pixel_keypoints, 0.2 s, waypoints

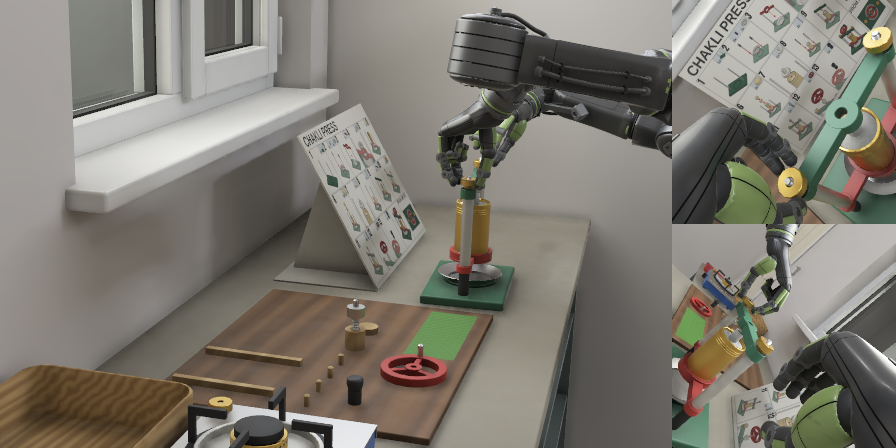R 296 -131 2034, -46 87 -20, -35 -38 -86, 30, tips 15 25 124, 21 69 125, 4 70 125, -12 70 122, -28 72 109. L 215 -74 1771, -3 97 25, 73 19 -66, 28, tips 14 -25 124, 24 -68 125, 6 -68 125, -10 -40 63, -22 -40 58. Base. Camera 588, 2 -97 -25

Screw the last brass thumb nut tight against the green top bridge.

R682315500658404501652385499t500500500i500501500m500500500r500500500l500500500 L634323500642433506617430495t500499500i500499500m500500500r500500502l500500501 B500500500
